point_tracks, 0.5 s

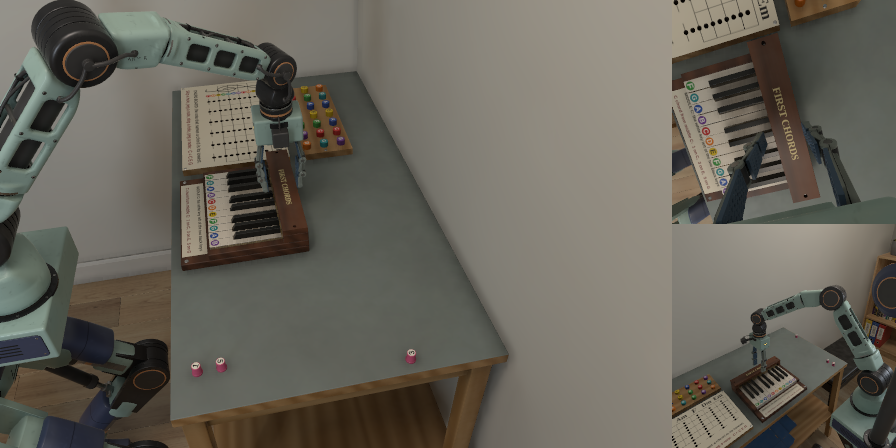R -118 -97 1236, -1 68 73, 98 -15 15, 62. Base. Camera 839, -1 -75 -66
0: (277.4, 134.9, 1.148)
1: (262.1, 181.1, 1.230)
2: (299.4, 176.1, 1.242)
base: (0.000, 0.000, 0.000)

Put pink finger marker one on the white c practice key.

0: (250.5, 167.1, 1.047)
1: (236.1, 216.3, 1.127)
2: (277.1, 210.4, 1.139)
